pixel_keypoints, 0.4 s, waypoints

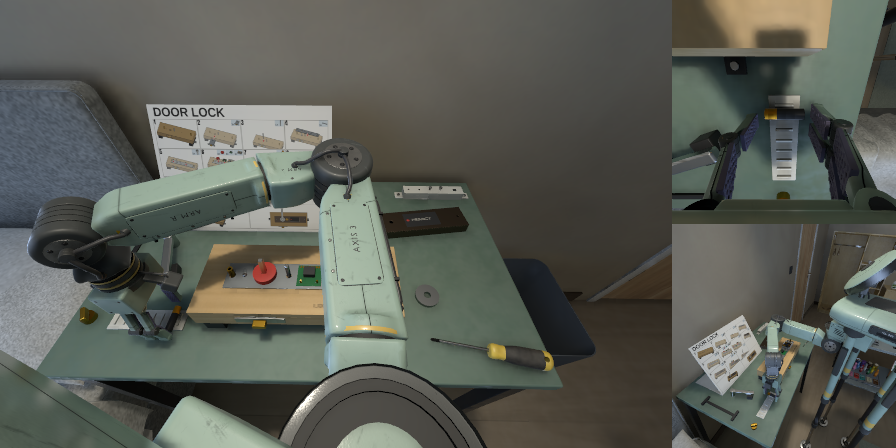R -331 175 518, 0 67 74, -2 74 -67, 64. Base. Head 22 48. Camera 533, 0 -67 -74

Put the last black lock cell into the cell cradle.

R295586499335617474325650526 B500500500 E499500
